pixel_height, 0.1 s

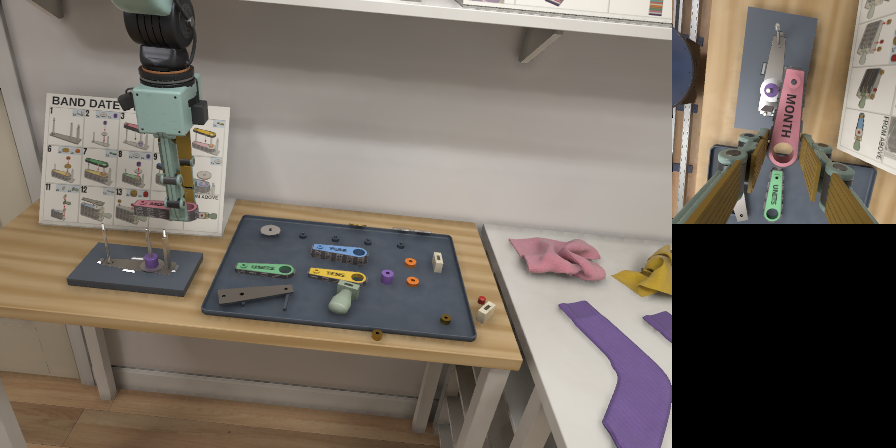R -264 486 850, 2 100 2, 5 -2 100, 41. Base. Camera 644, 4 52 86, 100 -8 0

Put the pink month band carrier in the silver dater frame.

R155198171498501501489
